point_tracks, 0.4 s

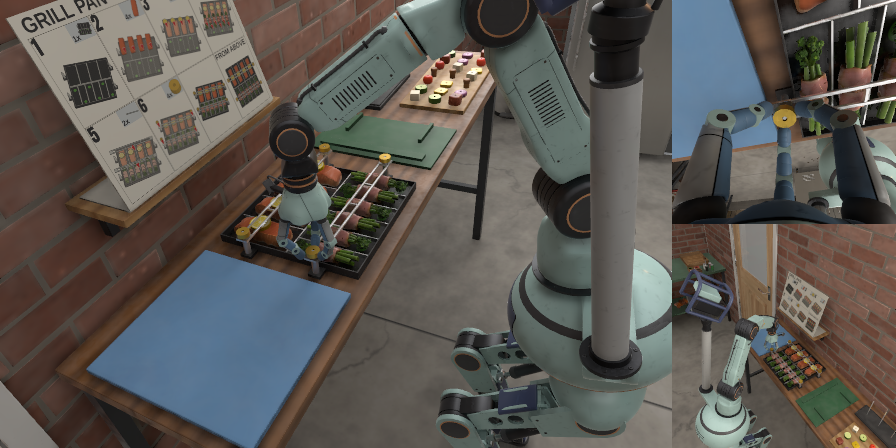R -46 48 954, 10 78 62, 94 -28 20, 30, tips 0 -23 147, 20 11 147, -20 12 146. Base. Camera 692, -10 -78 -62
0: (302.3, 197.0, 0.880)
1: (298.8, 251.7, 0.949)
2: (323.5, 244.1, 0.959)
3: (0.000, -0.023, 0.147)
4: (0.020, 0.011, 0.147)
5: (-0.020, 0.012, 0.146)
base: (0.000, 0.000, 0.000)

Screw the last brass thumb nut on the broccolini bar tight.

0: (302.1, 196.8, 0.880)
1: (297.2, 252.6, 0.947)
2: (324.7, 242.8, 0.961)
3: (0.000, -0.026, 0.147)
4: (0.023, 0.013, 0.146)
5: (-0.022, 0.013, 0.146)
